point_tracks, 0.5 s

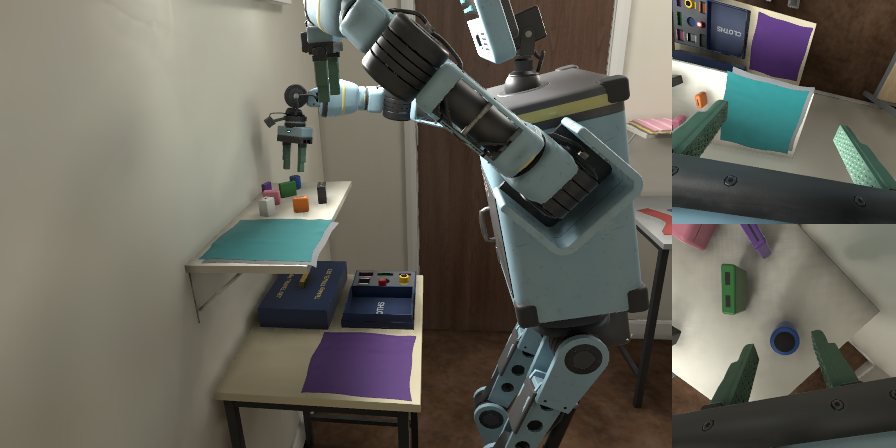R -129 -175 1499, -5 97 23, -71 -20 68, 56. L -12 -259 963, 7 93 35, -17 36 -92, 110. Base. Camera 751, -8 -93 -35
0: (293.9, 125.7, 1.471)
1: (300.9, 167.2, 1.473)
2: (284.8, 164.2, 1.525)
10: (323.7, 25.4, 0.921)
11: (322.4, 95.0, 0.904)
12: (334.3, 87.6, 1.023)
base: (0.000, 0.000, 0.000)

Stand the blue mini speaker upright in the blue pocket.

0: (295.2, 133.9, 1.481)
1: (301.9, 175.1, 1.482)
2: (286.1, 172.0, 1.534)
10: (323.8, 25.3, 0.921)
11: (322.5, 95.0, 0.904)
12: (334.4, 87.6, 1.023)
